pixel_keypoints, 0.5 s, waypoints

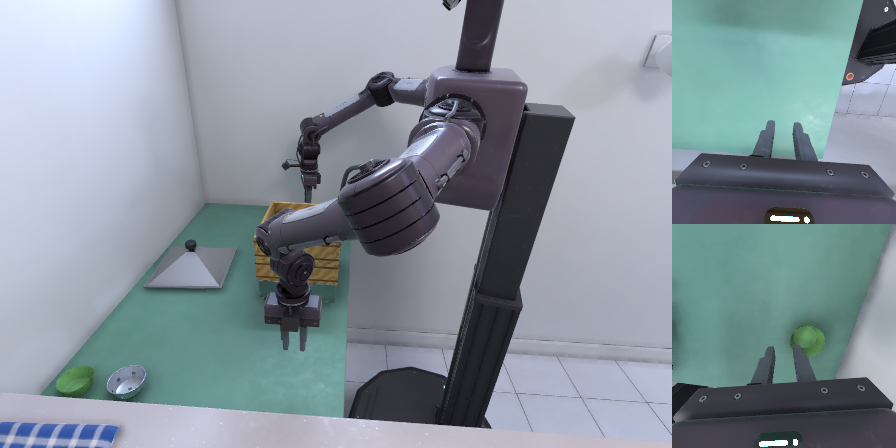R -110 -90 1452, -6 88 47, -19 -47 86, 25. L -90 259 801, -3 88 47, 100 6 -4, 25. Base. Camera 715, 3 -88 -47

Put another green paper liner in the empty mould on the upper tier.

R473426540474471539472464538 B500500500
